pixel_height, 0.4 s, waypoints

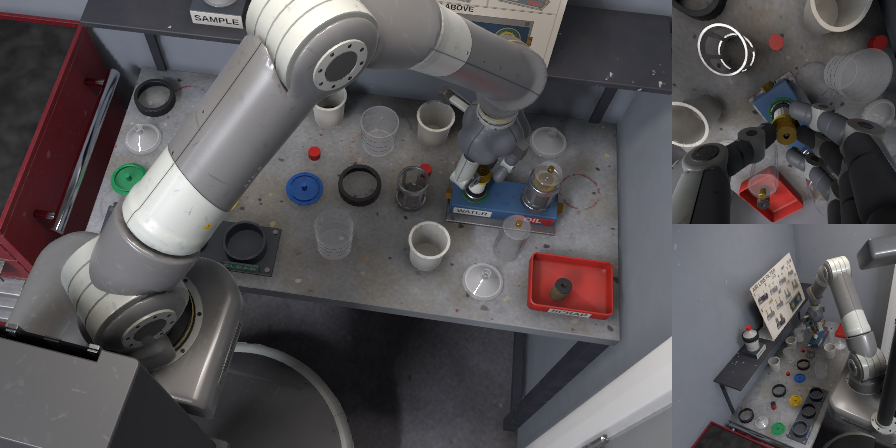R 236 1073 638, 4 100 5, 71 -6 70, 20, tips 0 -20 175, 30 14 176, 0 23 179, -30 14 176. Base. Camera 1199, -1 90 45, 100 1 0

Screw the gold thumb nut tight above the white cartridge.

R481168126499601500485t500506498i500500500m500488496r500500500 B500500500
